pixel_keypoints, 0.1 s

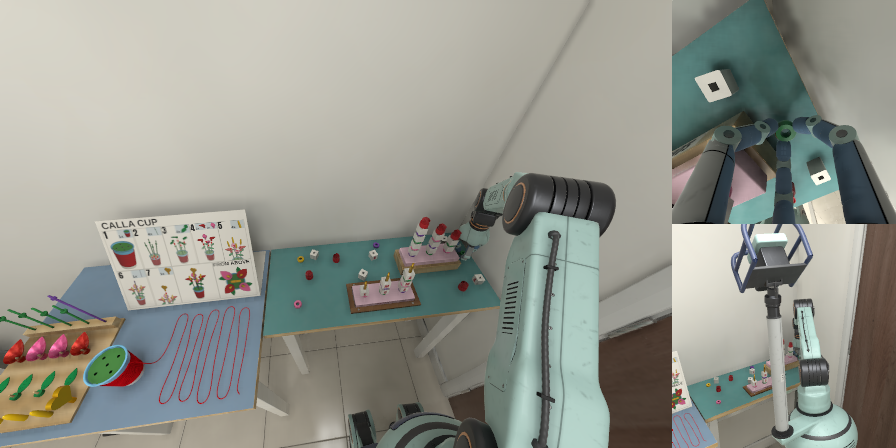R 485 106 851, 8 68 72, 61 54 -58, 21, tips 0 -17 147, 17 10 146, -17 9 147. Base. Camera 1523, 0 -69 -72

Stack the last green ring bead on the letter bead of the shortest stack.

R643496446628527447634533456t500505498i495497498m506497497 B500500500
